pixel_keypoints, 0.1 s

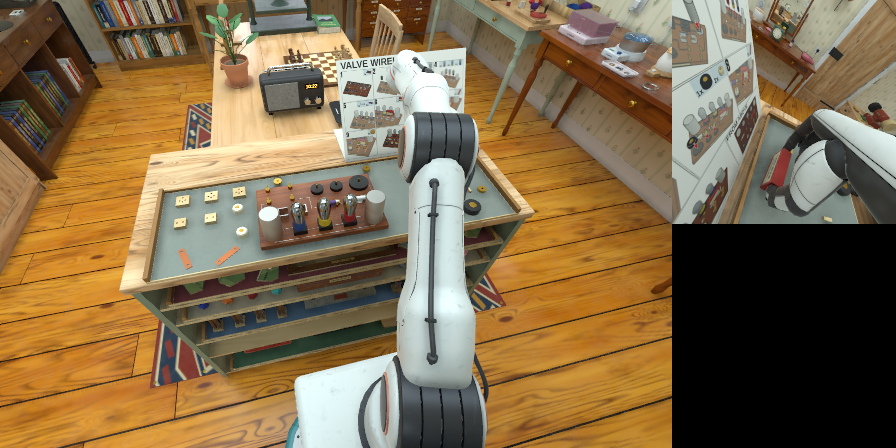R 310 -231 988, 0 63 78, 100 -1 1, 40, tips 22 24 177, 22 109 178, 9 62 102, -14 57 90, -30 56 81. Base. Camera 673, 0 -63 -77

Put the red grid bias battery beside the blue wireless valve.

R606337494589388494603387495t503542489i505458488m500500495r500500496l501500498 B500500500
